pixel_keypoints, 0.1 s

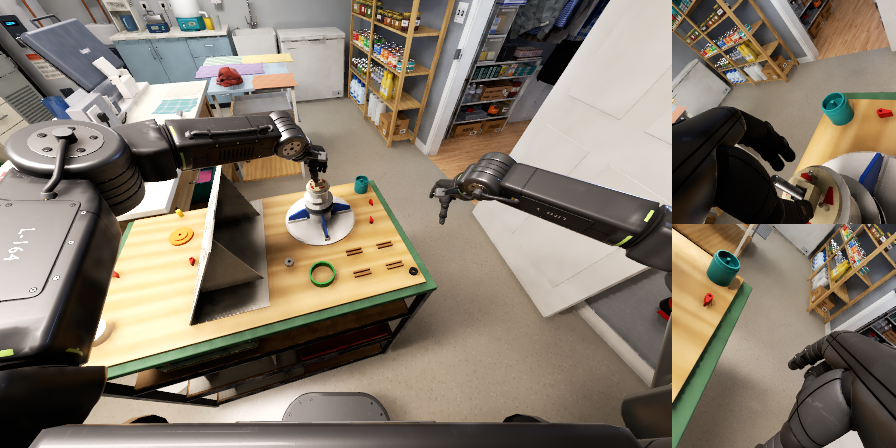R 278 -46 619, 0 66 75, 0 -75 66, 61, tips 13 -11 103, 12 89 104, 6 37 62, -8 34 56, -18 32 50. L -49 -144 645, 8 62 78, -32 76 -57, 34, tips 12 -16 105, 20 -63 105, 5 -63 105, -9 -33 56, -18 -33 50. Base. Head 0 49. Camera 589, 0 -66 -75

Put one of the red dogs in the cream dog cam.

R616420499t500500500i500500500m500500500r500500500l500500500 L474345449479415459484401454t500500501i500499500m500501501r500500500l500500500 B500500500 E500500
